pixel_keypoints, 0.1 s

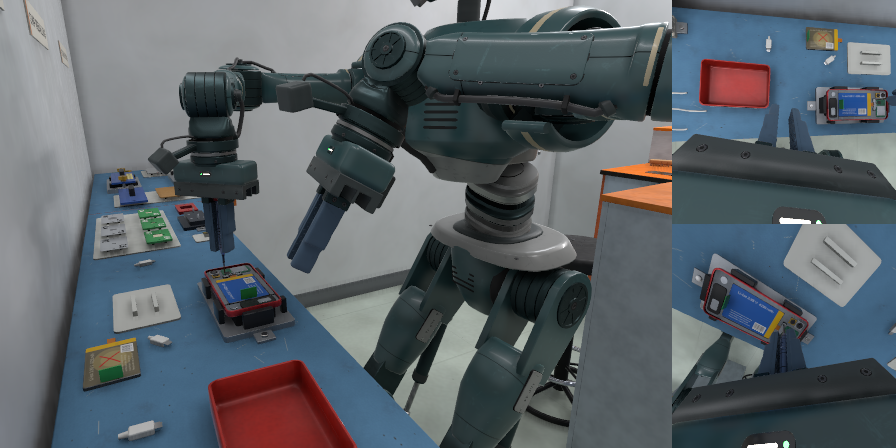R -169 28 654, 1 96 28, -95 -8 31, 9. L -34 31 451, -47 87 13, -25 -28 93, 16. Base. Camera 290, -2 -96 -28

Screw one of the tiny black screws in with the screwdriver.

R379406500391528502381525498 B500500500
